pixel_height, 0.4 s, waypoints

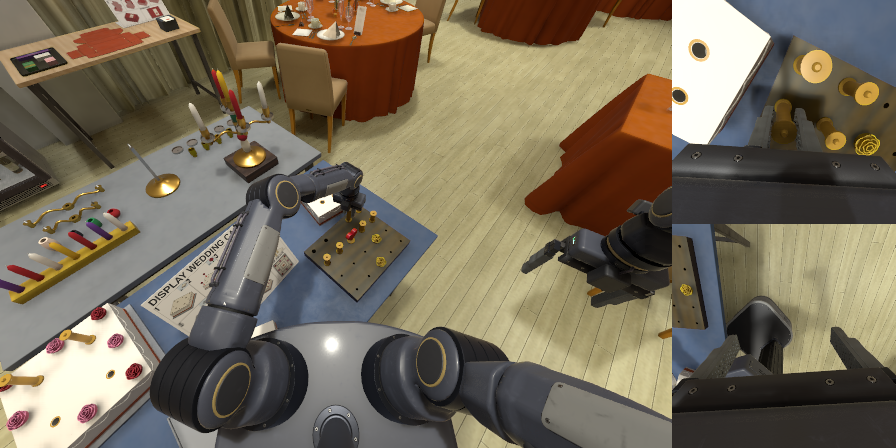R 430 449 166, 0 100 0, 84 0 -55, 110. L 52 775 581, 5 99 11, 91 0 -41, 24. Base. Head -1 56. Camera 829, 0 83 56, 100 0 0

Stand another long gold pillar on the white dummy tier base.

R561282381 L347205088500500500495 B500500500
